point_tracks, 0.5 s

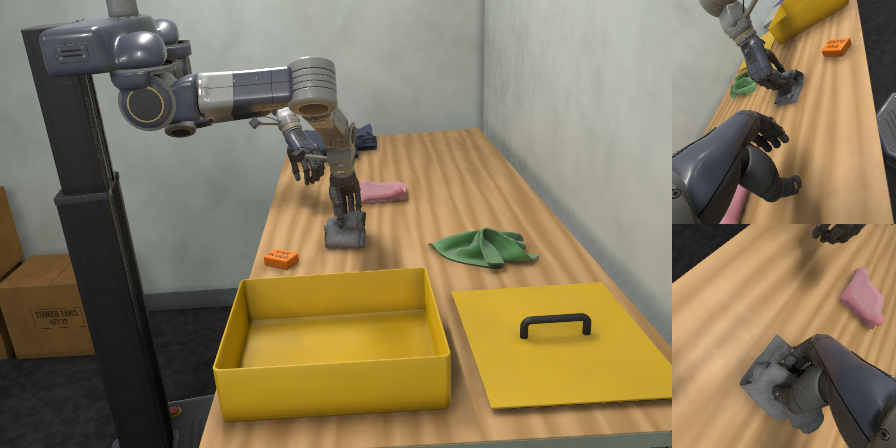R 12 -2 1556, 8 100 0, 2 0 100, 13, tips 15 35 124, 20 63 125, 4 63 125, -12 60 122, -28 61 109. L -94 -131 1778, 11 94 32, -53 -21 82, 49, tips 15 -15 124, 21 -79 125, 4 -79 125, -12 -80 122, -28 -82 110. Base. Camera 639, -8 -92 -38
0: (336.0, 174.6, 1.556)
1: (339.6, 222.2, 1.540)
2: (339.8, 222.2, 1.573)
3: (0.015, 0.035, 0.124)
4: (0.020, 0.063, 0.125)
5: (0.004, 0.063, 0.125)
6: (-0.012, 0.060, 0.122)
7: (-0.028, 0.061, 0.109)
10: (296.6, 136.0, 1.740)
11: (296.4, 175.5, 1.807)
12: (308.1, 179.1, 1.750)
13: (0.015, -0.015, 0.124)
14: (0.021, -0.079, 0.125)
15: (0.004, -0.079, 0.125)
16: (-0.012, -0.080, 0.122)
17: (-0.028, -0.082, 0.110)
base: (0.000, 0.000, 0.000)

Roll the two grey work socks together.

0: (336.0, 177.0, 1.572)
1: (339.7, 223.8, 1.555)
2: (339.8, 224.3, 1.575)
3: (0.016, 0.041, 0.122)
4: (0.020, 0.060, 0.124)
5: (0.004, 0.062, 0.125)
6: (-0.012, 0.059, 0.122)
7: (-0.028, 0.060, 0.109)
10: (296.6, 136.0, 1.740)
11: (296.4, 175.5, 1.806)
12: (308.1, 179.1, 1.750)
